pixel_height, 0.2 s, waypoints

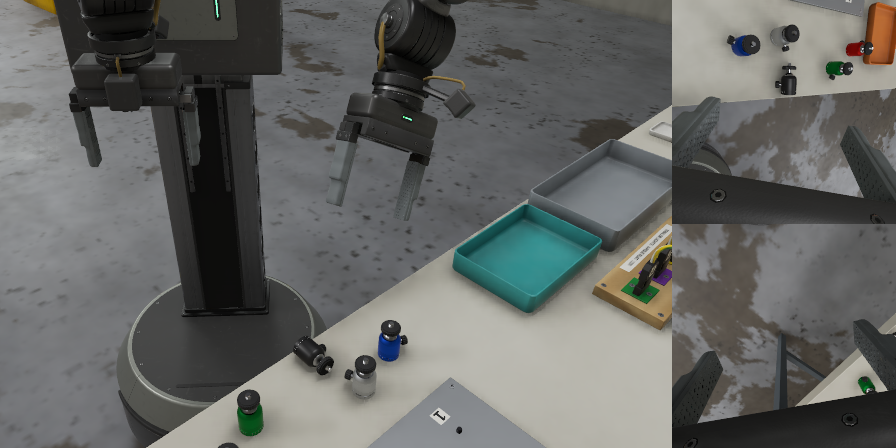R -230 357 648, 0 100 0, 100 0 6, 110. L 50 394 603, -23 83 -50, -77 -47 -43, 102. Camera 576, 1 58 82, 100 -2 0

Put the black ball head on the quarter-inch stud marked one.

R143154218500500500500 L359226169519501504467
